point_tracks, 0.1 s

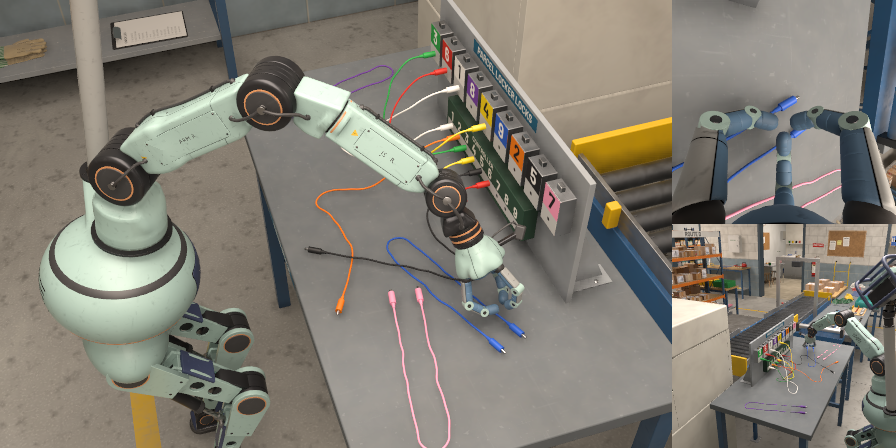R 311 155 1528, 47 83 28, -29 45 -84, 16, tips 0 -16 132, 14 8 133, -14 8 132. Base. Camera 2088, -6 -72 -70
0: (475.5, 253.2, 1.494)
1: (504.3, 301.5, 1.543)
2: (501.9, 312.0, 1.513)
3: (0.000, -0.016, 0.132)
4: (0.014, 0.008, 0.133)
5: (-0.014, 0.008, 0.132)
base: (0.000, 0.000, 0.000)

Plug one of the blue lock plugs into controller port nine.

0: (475.2, 253.6, 1.495)
1: (504.2, 301.9, 1.544)
2: (501.7, 312.5, 1.513)
5: (-0.014, 0.008, 0.133)
